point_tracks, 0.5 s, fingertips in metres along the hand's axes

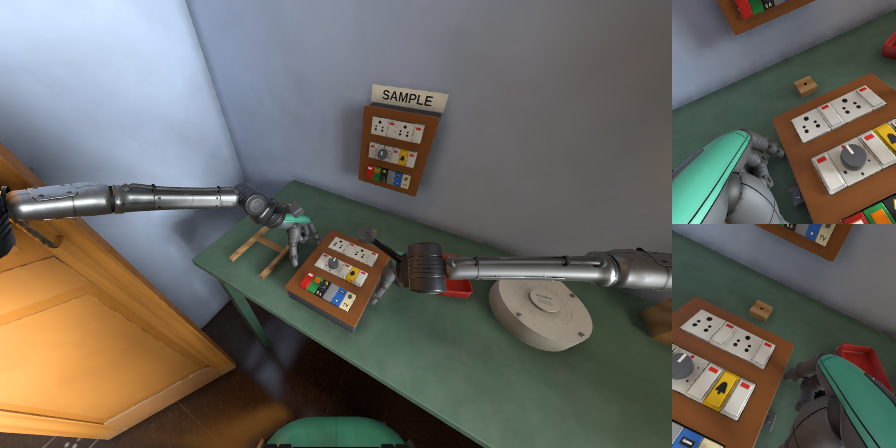R 110 143 535, -31 69 65, 49 -47 74, 63, tips 15 -6 124, 18 100 126, 6 44 74, -10 41 66, -22 39 59. L -81 72 614, 17 88 44, -48 47 -74, 62, tips 15 6 124, 18 -99 126, 6 -43 75, -10 -40 66, -21 -39 60. Base. Head 0 38. Camera 538, 0 -72 -69
0: (407.3, 252.1, 0.458)
1: (374.7, 294.9, 0.505)
2: (386.5, 271.8, 0.566)
3 thumb: (0.015, -0.006, 0.124)
4 index: (0.018, 0.100, 0.126)
5 middle: (0.006, 0.044, 0.074)
6 ring: (-0.010, 0.041, 0.066)
7 little: (-0.022, 0.039, 0.059)
10: (294.3, 209.6, 0.561)
11: (296.3, 258.0, 0.584)
12: (313.7, 241.3, 0.645)
13 thumb: (0.015, 0.006, 0.124)
14 index: (0.018, -0.099, 0.126)
15 middle: (0.006, -0.043, 0.075)
16 ring: (-0.010, -0.040, 0.066)
17 little: (-0.021, -0.039, 0.060)
base: (0.000, 0.000, 0.000)
head: (0.001, 0.662)

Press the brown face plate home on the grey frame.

0: (402.9, 248.9, 0.455)
1: (370.7, 292.2, 0.502)
2: (382.8, 269.4, 0.563)
3 thumb: (0.015, -0.005, 0.124)
4 index: (0.016, 0.100, 0.126)
10: (296.4, 206.7, 0.550)
11: (298.3, 256.1, 0.573)
12: (315.9, 239.3, 0.634)
14 index: (0.015, -0.099, 0.126)
17 little: (-0.020, -0.039, 0.060)
